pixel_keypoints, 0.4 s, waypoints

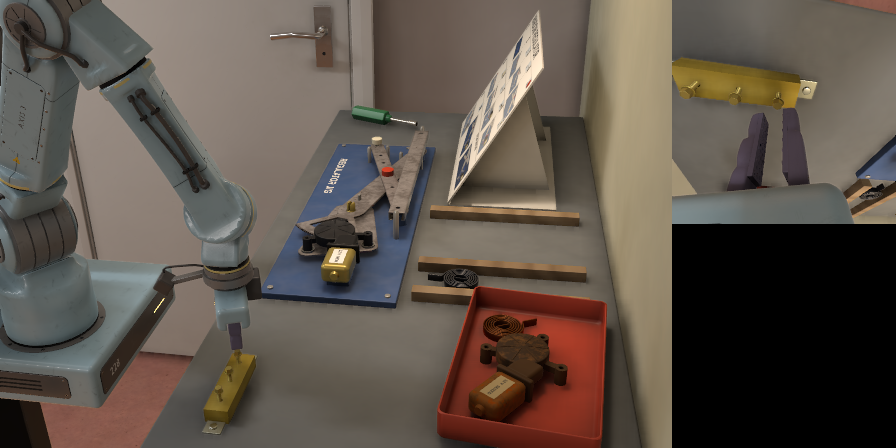R -145 156 1180, 4 89 45, -17 -44 88, 16. Base. Camera 727, -4 -89 -46

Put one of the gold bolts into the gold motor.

R393561504398679503405658503
